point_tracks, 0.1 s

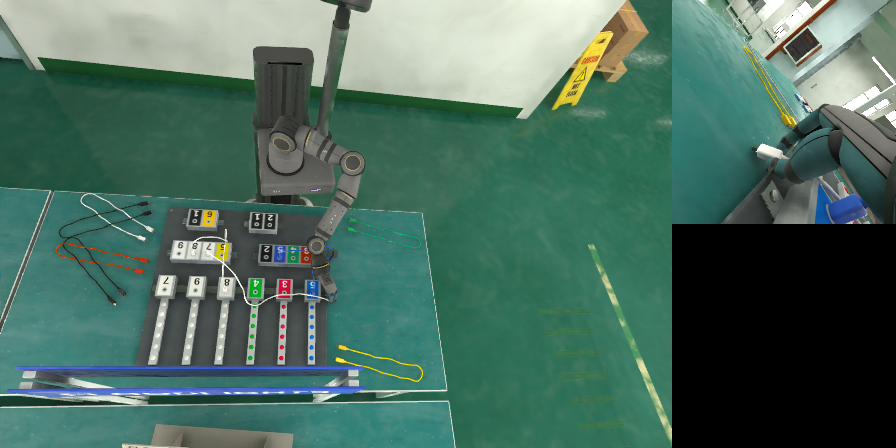R -22 278 1396, -5 76 64, 45 59 -67, 2, tips 13 28 104, 13 49 105, 5 37 61. Base. Camera 1366, 15 -46 -88
0: (330.3, 276.6, 1.319)
1: (327.6, 296.4, 1.403)
2: (330.2, 300.7, 1.388)
3: (0.013, 0.028, 0.104)
4: (0.013, 0.049, 0.105)
5: (0.005, 0.037, 0.061)
base: (0.000, 0.000, 0.000)

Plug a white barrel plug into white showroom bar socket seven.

0: (330.3, 276.6, 1.319)
1: (327.7, 296.6, 1.402)
2: (330.1, 300.5, 1.389)
3: (0.015, 0.045, 0.098)
4: (0.016, 0.033, 0.098)
5: (0.005, 0.037, 0.058)
